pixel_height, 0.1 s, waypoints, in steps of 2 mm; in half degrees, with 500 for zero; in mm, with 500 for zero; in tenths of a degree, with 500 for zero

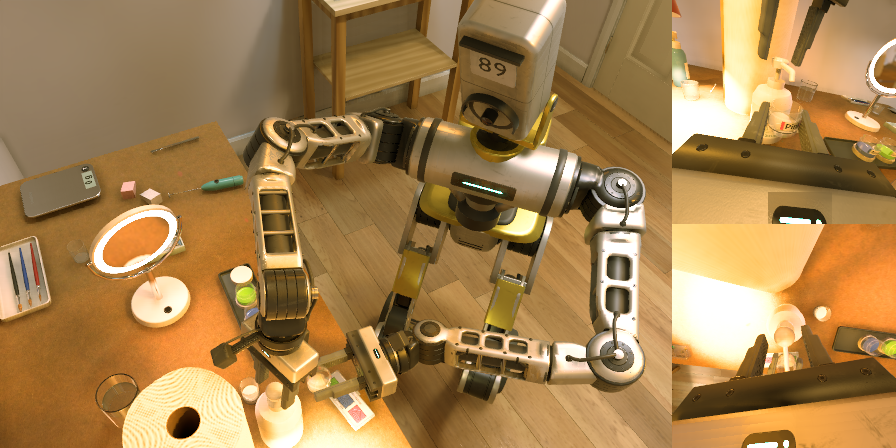R -93 797 381, -13 98 -14, -72 0 70, 48. L -32 864 424, -94 0 -35, -35 0 94, 39. Base. Camera 1706, 0 75 67, 100 0 0

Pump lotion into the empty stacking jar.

R272377470500500500500 L345372421500500500462 B500500500
